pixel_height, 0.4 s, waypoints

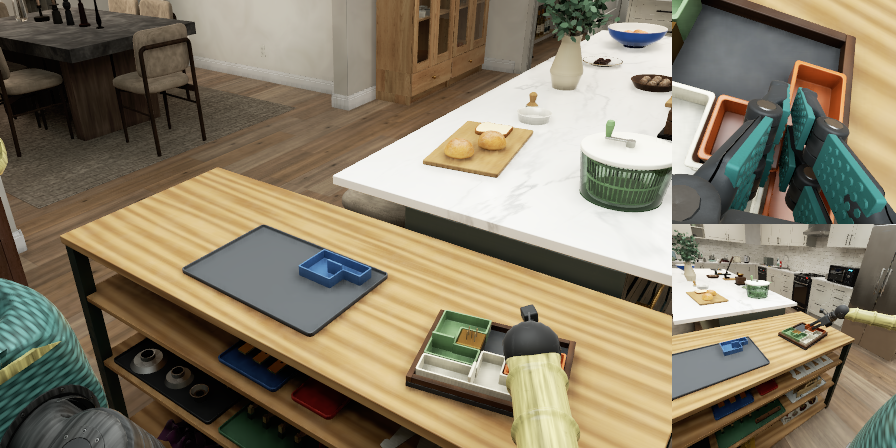R 354 781 889, 30 69 66, 91 0 -42, 6. Camera 846, -1 47 88, 100 2 0

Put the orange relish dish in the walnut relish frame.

R535362063500501500525
